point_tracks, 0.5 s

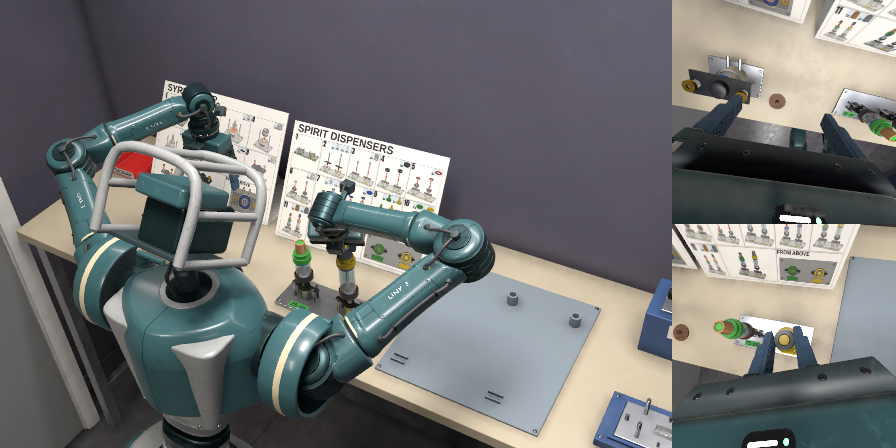R 18 46 1681, 16 33 93, 98 4 -18, 26. L -284 -108 1860, 7 78 62, 85 28 -45, 110. Base. Camera 2175, -7 -78 -62
0: (334.2, 225.9, 1.569)
1: (332.7, 244.0, 1.685)
2: (354.1, 245.0, 1.676)
10: (204.6, 133.4, 1.785)
11: (235.6, 183.9, 1.831)
12: (192.5, 169.8, 1.890)
base: (0.000, 0.000, 0.000)

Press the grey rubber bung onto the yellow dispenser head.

0: (334.7, 222.0, 1.567)
1: (335.2, 242.2, 1.680)
2: (352.1, 243.0, 1.673)
10: (205.2, 133.2, 1.787)
11: (236.1, 183.8, 1.832)
12: (193.0, 169.6, 1.891)
